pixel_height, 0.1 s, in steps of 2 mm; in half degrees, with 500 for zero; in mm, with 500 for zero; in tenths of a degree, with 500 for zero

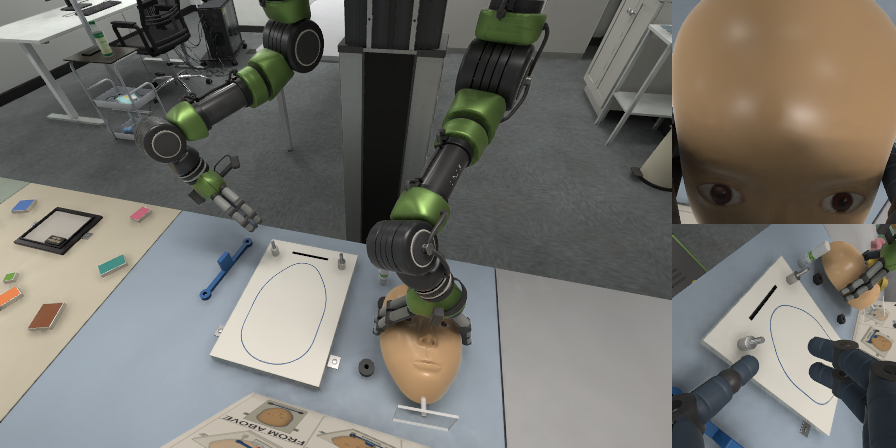R -209 501 491, 69 62 -38, 29 -71 -65, 40, tips 0 -29 145, 12 28 147, -12 28 147. L 129 575 267, -6 100 -2, 98 6 -18, 126, tips 0 81 141, 12 -78 144, -12 -79 143. Base. Camera 1425, -3 72 69, 100 5 0

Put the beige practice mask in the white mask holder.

R250221462500500500501t500500500i500501500m500501500 L399328431499459506500t500490504i500509504m500509504
